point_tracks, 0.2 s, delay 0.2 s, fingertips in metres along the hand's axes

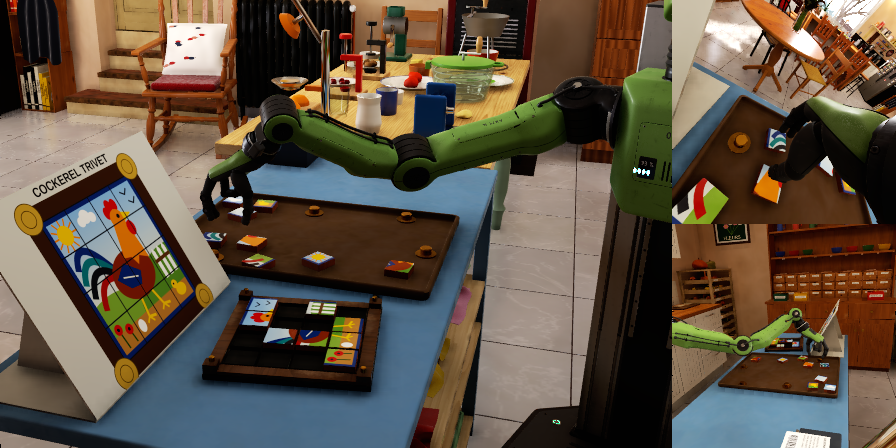R -203 -16 1478, -1 93 36, -91 -16 38, 55, tips 15 12 124, 24 82 125, 6 82 125, -10 40 66. Base. Camera 605, 1 -93 -37
0: (225.6, 153.5, 1.435)
1: (245.3, 217.5, 1.463)
2: (211.3, 211.4, 1.492)
3 thumb: (0.015, 0.012, 0.124)
4 index: (0.024, 0.082, 0.125)
5 middle: (0.006, 0.082, 0.125)
6 ring: (-0.010, 0.040, 0.066)
base: (0.000, 0.000, 0.000)

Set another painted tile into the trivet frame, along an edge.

0: (207.7, 153.6, 1.455)
1: (228.5, 215.7, 1.488)
2: (193.2, 211.1, 1.509)
